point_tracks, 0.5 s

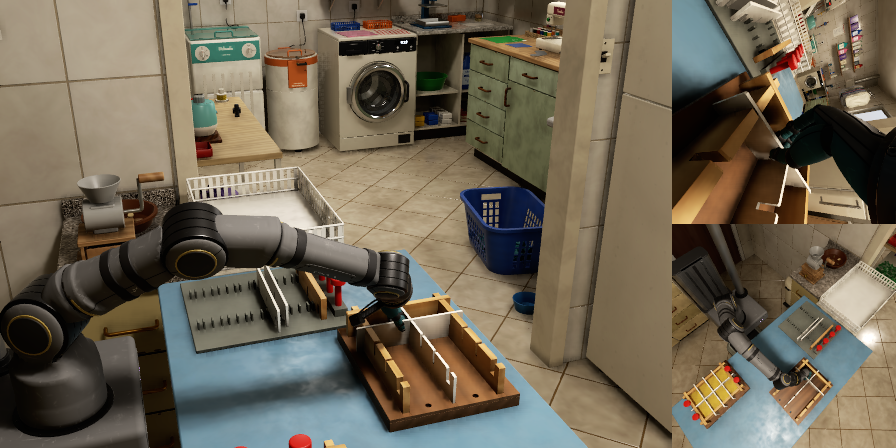R 116 182 1323, 36 78 51, -20 -47 86, 1, tips 13 31 105, 21 43 106, 5 46 105. Base. Camera 752, -2 -92 -39
0: (376.8, 273.3, 1.261)
1: (399.8, 325.5, 1.314)
2: (396.7, 318.8, 1.332)
3: (0.013, 0.031, 0.105)
4: (0.021, 0.043, 0.106)
5: (0.005, 0.046, 0.105)
base: (0.000, 0.000, 0.000)

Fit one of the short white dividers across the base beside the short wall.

0: (376.9, 274.0, 1.262)
1: (400.2, 327.1, 1.312)
2: (396.2, 318.7, 1.335)
3: (0.013, 0.027, 0.105)
4: (0.022, 0.049, 0.107)
5: (0.005, 0.050, 0.105)
